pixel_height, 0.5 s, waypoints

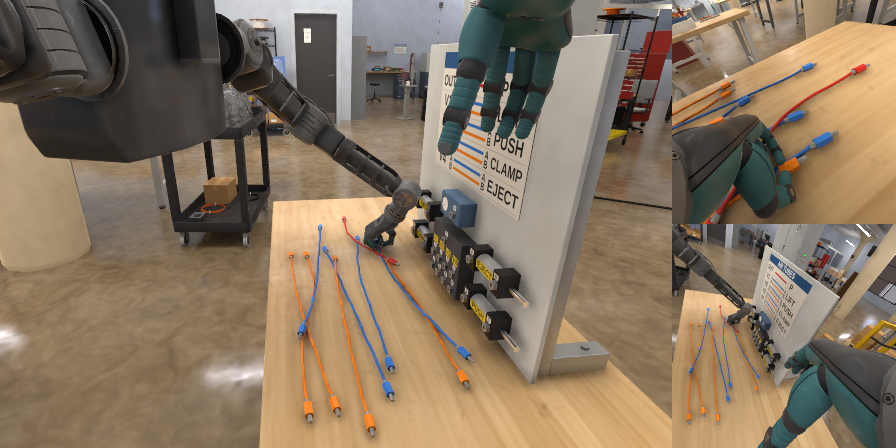R 123 62 367, -15 98 11, 60 0 80, 96, tips 15 -12 123, 21 106 124, 4 106 125, -13 107 122. L 145 573 1183, 22 94 26, 97 -22 -6, 2, tips 18 -34 107, 19 -58 107, 7 -44 64, -10 -41 57. Base. Camera 575, 0 38 92, 100 0 0

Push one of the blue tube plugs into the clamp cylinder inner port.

R474129513t500500500 L380241021500503499498t503476485i504521486m500499499r500499499
